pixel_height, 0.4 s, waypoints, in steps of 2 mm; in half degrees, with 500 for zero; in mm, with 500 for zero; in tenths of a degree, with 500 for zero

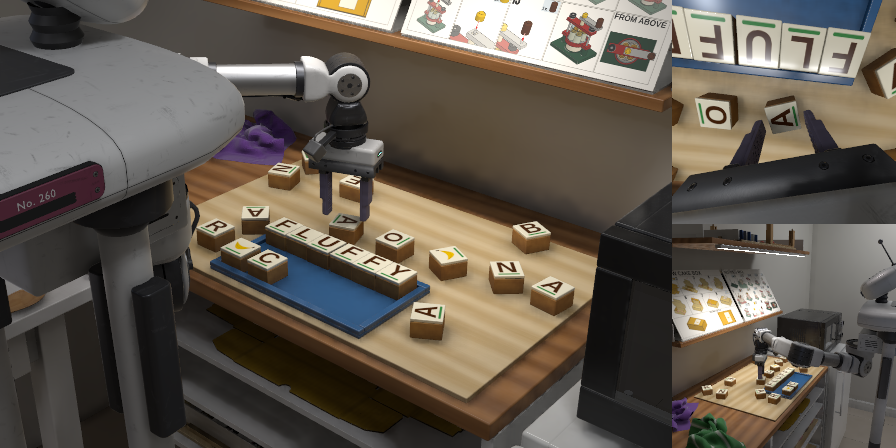R 14 713 1456, 0 100 0, -93 0 38, 54. Base. Camera 1624, 0 45 89, 100 0 0

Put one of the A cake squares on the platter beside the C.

R345225440500500500497 B500500500
